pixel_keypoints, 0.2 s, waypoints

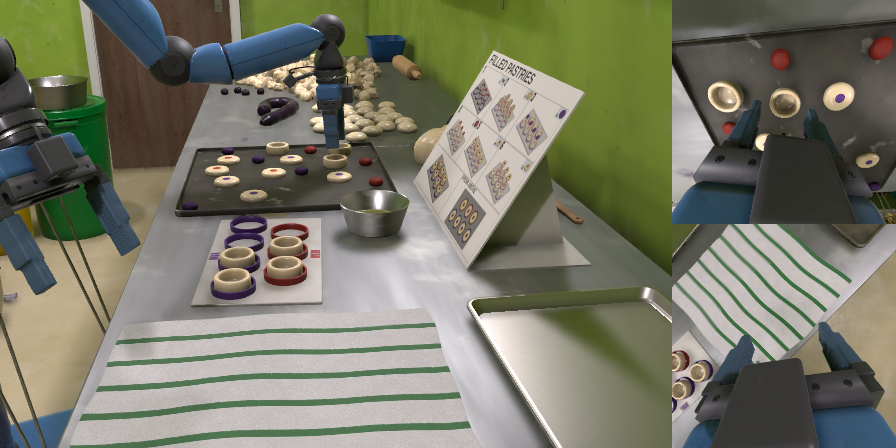R -249 34 697, 49 87 2, -53 32 -79, 94. L -1 -186 1525, 8 93 35, -18 36 -92, 63. Base. Camera 456, -1 -93 -37

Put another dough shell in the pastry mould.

R190393500 L494290501495380501502365501 B500500500
